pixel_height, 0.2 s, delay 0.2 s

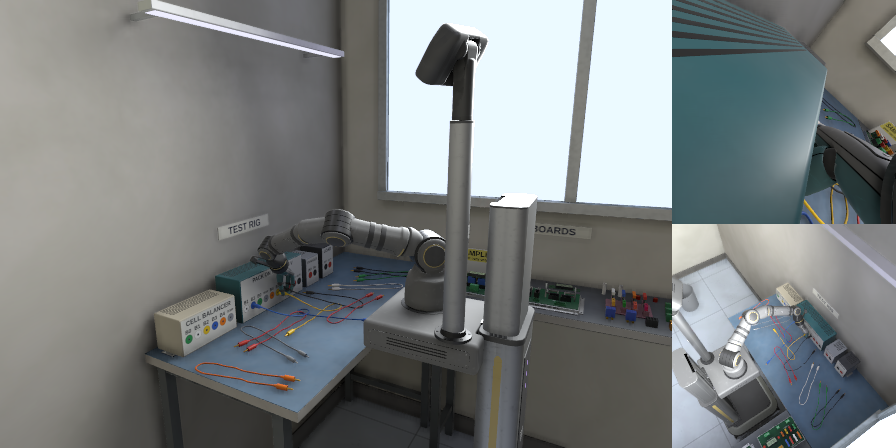R -196 573 1455, -11 99 0, 55 6 83, 6, tips 12 31 104, 17 50 106, 3 49 105. Base. Camera 625, 0 22 98, 100 2 0

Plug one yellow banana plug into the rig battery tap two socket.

R280291052500500500494t504527487i500480491m501490495 B500500500
